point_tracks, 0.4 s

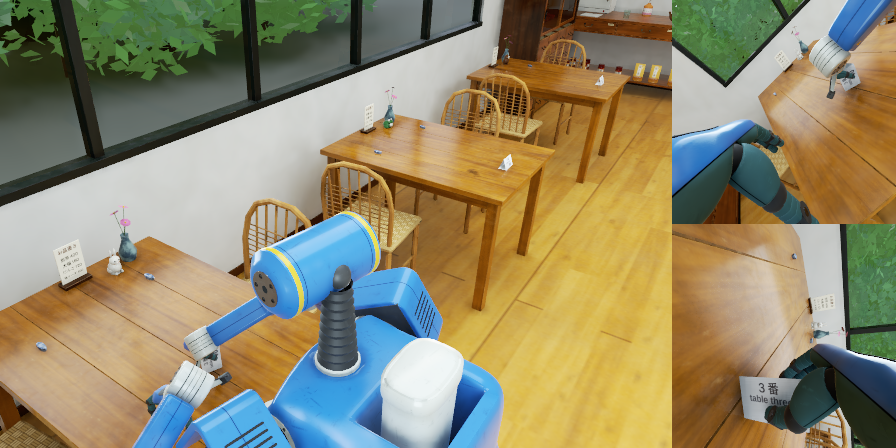R -382 391 1693, 33 49 81, -80 -30 51, 26, tips 15 25 124, 21 64 126, 4 69 125. L -359 445 1260, 0 87 49, 80 29 -52, 96, tips 15 12 123, 21 -106 124, 4 -106 125. Base. Camera 1235, 0 -87 -49
0: (186.1, 340.5, 1.596)
1: (213.2, 356.6, 1.681)
2: (202.6, 350.2, 1.705)
3: (0.015, 0.025, 0.124)
4: (0.021, 0.064, 0.126)
5: (0.004, 0.069, 0.125)
10: (166.6, 383.1, 1.200)
11: (191.9, 435.0, 1.230)
12: (157.8, 410.2, 1.290)
13: (0.015, 0.012, 0.123)
14: (0.021, -0.106, 0.124)
15: (0.004, -0.106, 0.125)
base: (0.000, 0.000, 0.000)

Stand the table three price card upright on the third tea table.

0: (187.7, 337.2, 1.592)
1: (212.1, 354.0, 1.679)
2: (205.0, 349.7, 1.695)
3: (0.015, 0.032, 0.123)
4: (0.021, 0.058, 0.124)
5: (0.004, 0.066, 0.125)
10: (166.6, 383.1, 1.201)
11: (191.9, 435.0, 1.230)
12: (157.8, 410.2, 1.290)
